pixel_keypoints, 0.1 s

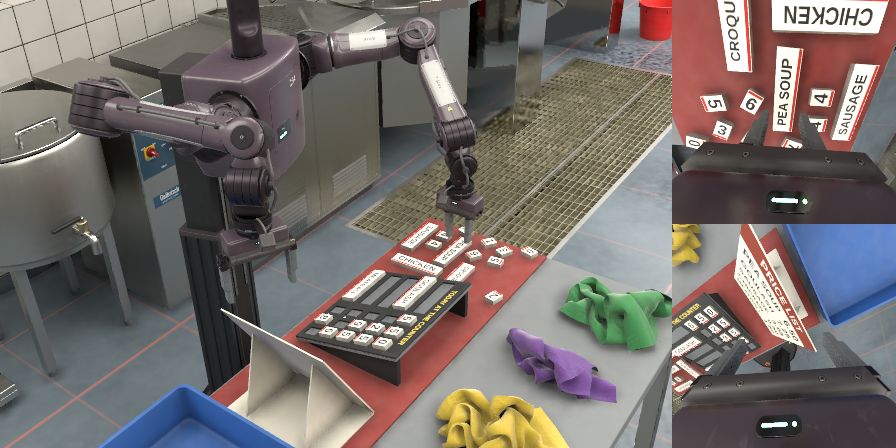R -135 110 1400, 5 85 53, -89 28 -35, 110. L 312 28 1981, 6 85 53, -77 -31 57, 43. Base. Camera 1145, -6 -85 -53

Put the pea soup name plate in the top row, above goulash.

R417506500 L622458502610513502631524502 B500500500
